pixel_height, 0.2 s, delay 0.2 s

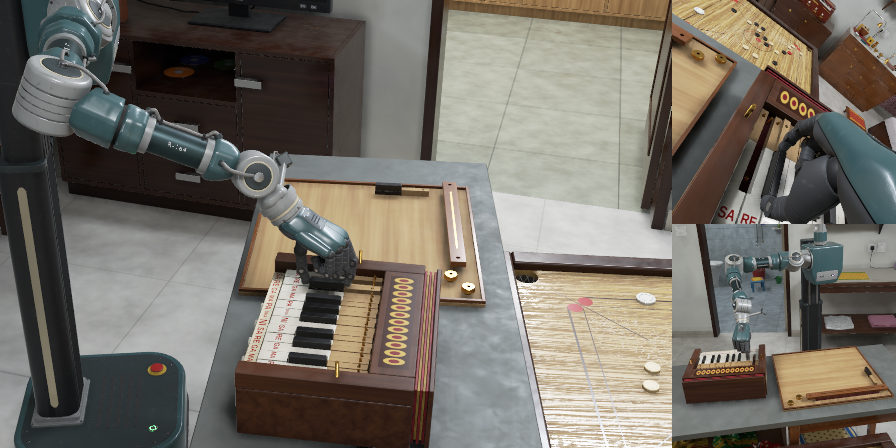R 6 837 1311, 6 100 2, 98 -5 -21, 35, tips 16 12 125, 20 80 125, 6 43 74, -10 40 66, -21 39 60. Base. Camera 960, 1 49 87, 100 -2 0

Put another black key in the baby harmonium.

R326278122501500502485t501511499i500487498m500500499r500500500l500500500 B500500500
